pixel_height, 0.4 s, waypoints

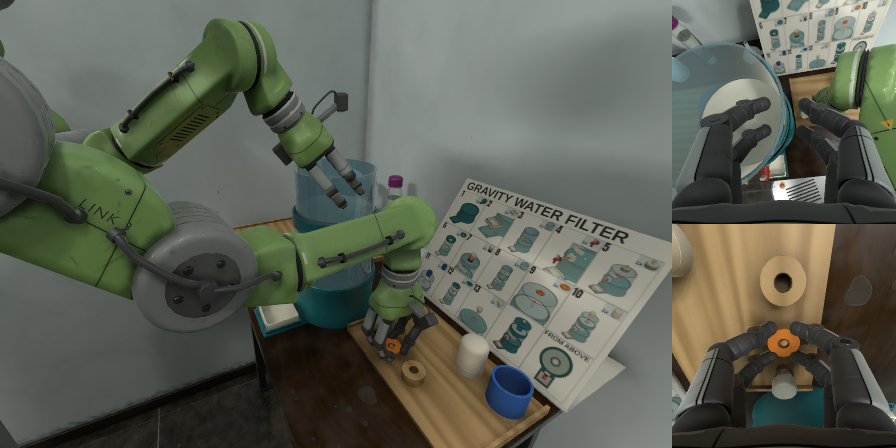R 108 446 425, 0 100 0, -89 0 -46, 12, tips 19 -14 145, 18 14 145, -18 14 145, -18 -16 145. L 17 166 508, 56 79 27, 31 10 -95, 30, tips 19 23 147, 18 -23 147, -18 -23 147, -18 23 146. Base. Camera 471, 0 42 91, 100 -1 0

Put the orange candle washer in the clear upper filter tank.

R391343026499500500488t499511496i500484493m500485494r500517493 L334154365500500500501t500500500i500500500m500500500r500500500 B500500500
